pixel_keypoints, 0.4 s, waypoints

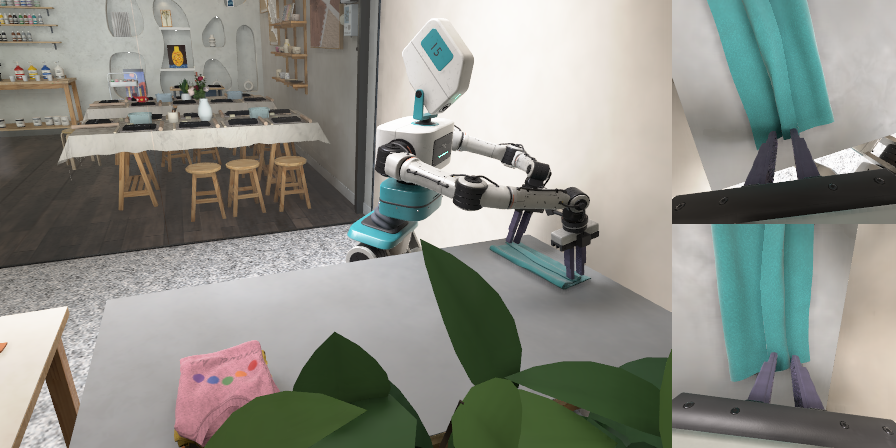R 746 152 1379, 26 85 45, 93 -35 13, 24. L 647 57 1612, -21 93 31, -94 -10 -33, 24. Base. Camera 1478, 0 -92 -38

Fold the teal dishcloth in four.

R740522504735573505747564505 L689474503675520505685521504
